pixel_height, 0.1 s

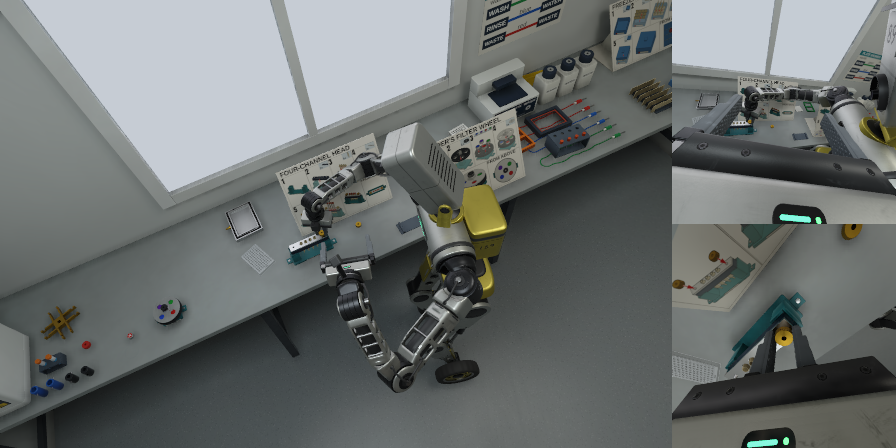R -284 1527 953, 0 100 0, 99 0 -16, 24. L -132 1070 625, -9 25 96, 99 -3 10, 110. Base. Camera 1629, -12 83 54, 99 15 0

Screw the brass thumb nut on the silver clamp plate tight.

R321231102500521500476 L345243559 B500500500
